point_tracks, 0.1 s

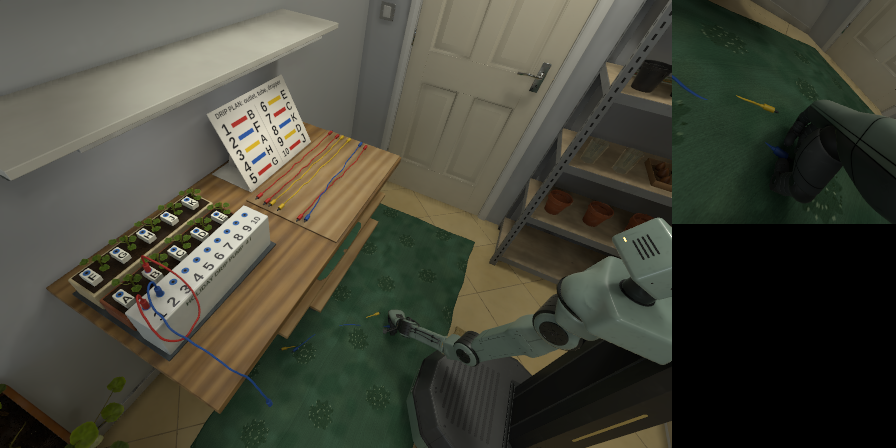R 291 550 1742, -9 69 72, -1 -72 69, 13, tips 22 34 129, 23 79 130, 8 52 89, -13 48 80. Base. Camera 1613, 9 -69 -72
0: (394.2, 314.6, 1.656)
1: (389.7, 328.5, 1.731)
2: (389.0, 322.7, 1.753)
3: (0.022, 0.034, 0.129)
4: (0.023, 0.079, 0.130)
5: (0.008, 0.052, 0.089)
6: (-0.013, 0.048, 0.080)
base: (0.000, 0.000, 0.000)

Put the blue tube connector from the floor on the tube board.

0: (393.5, 315.2, 1.662)
1: (389.1, 329.0, 1.737)
2: (388.4, 323.4, 1.760)
6: (-0.014, 0.048, 0.080)
